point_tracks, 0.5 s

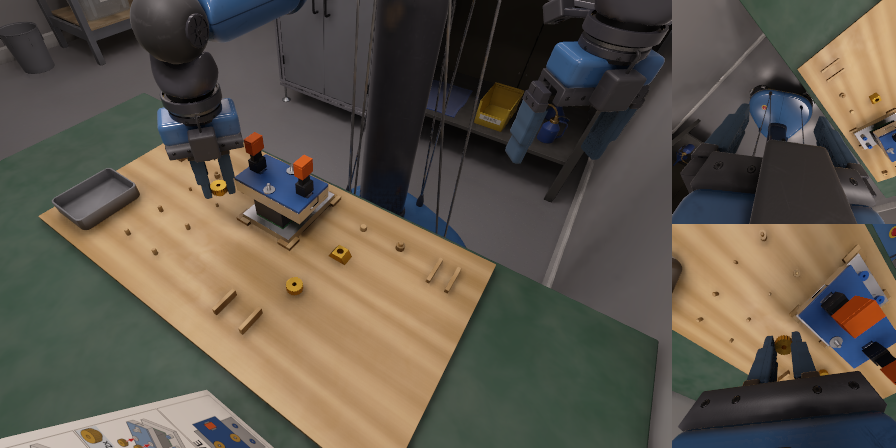R -176 -59 551, -2 67 74, 95 -23 23, 23. L 279 -97 468, -2 67 74, -99 6 -8, 94. Base. Camera 481, 2 -67 -74
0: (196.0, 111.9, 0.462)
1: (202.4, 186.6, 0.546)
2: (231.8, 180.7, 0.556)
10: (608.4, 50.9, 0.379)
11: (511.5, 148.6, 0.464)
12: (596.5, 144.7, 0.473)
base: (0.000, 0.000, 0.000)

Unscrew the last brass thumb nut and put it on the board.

0: (170.4, 121.7, 0.496)
1: (191.0, 184.4, 0.590)
2: (197.4, 190.7, 0.580)
10: (608.4, 51.2, 0.379)
11: (511.6, 148.9, 0.464)
12: (596.6, 144.9, 0.473)
